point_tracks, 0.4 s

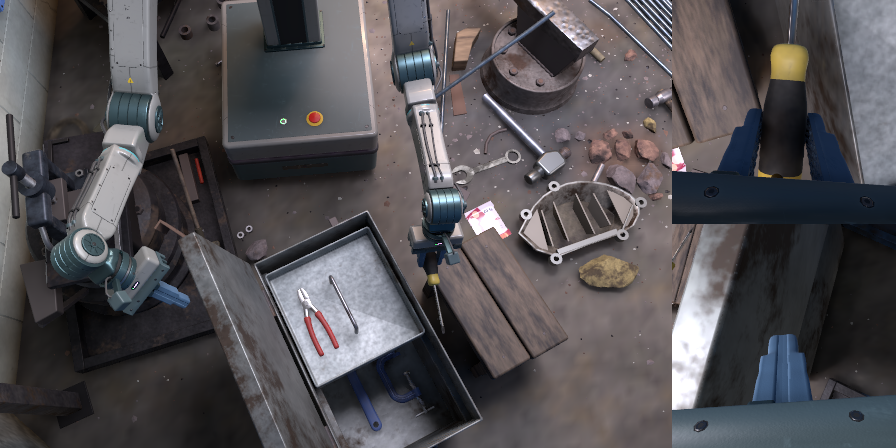R -290 143 1084, 63 45 63, -63 77 9, 0. L 218 84 1345, 0 57 82, -99 12 -8, 33. Camera 1703, -3 -34 -94
0: (125.3, 274.2, 1.008)
1: (183.7, 295.1, 1.083)
2: (177.2, 303.2, 1.085)
10: (435.9, 230.1, 1.247)
11: (417.6, 260.6, 1.343)
12: (439.7, 257.7, 1.347)

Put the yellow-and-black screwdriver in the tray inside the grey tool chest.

0: (125.2, 274.1, 1.008)
1: (183.7, 295.1, 1.083)
2: (177.2, 303.2, 1.085)
10: (383.1, 239.0, 1.248)
11: (375.1, 269.0, 1.343)
12: (383.3, 267.1, 1.347)
